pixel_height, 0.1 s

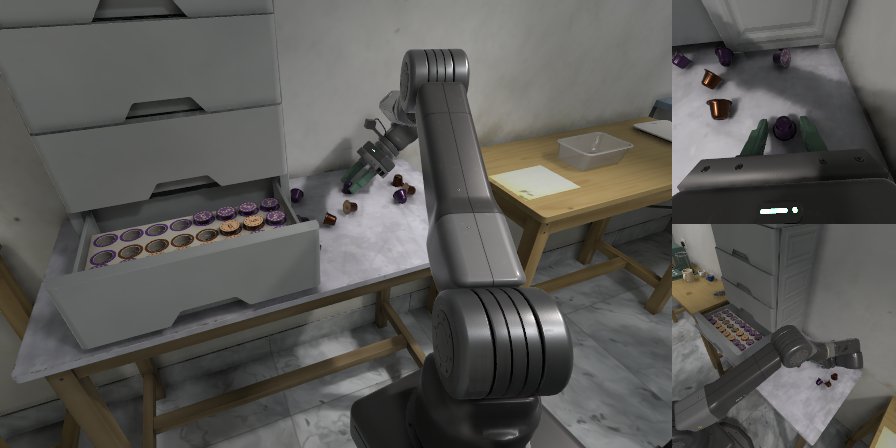R 33 516 938, -72 63 -28, -37 0 93, 45. Base. Camera 536, 0 57 82, 100 1 0

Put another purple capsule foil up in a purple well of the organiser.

R349183020500500500480 B500500500
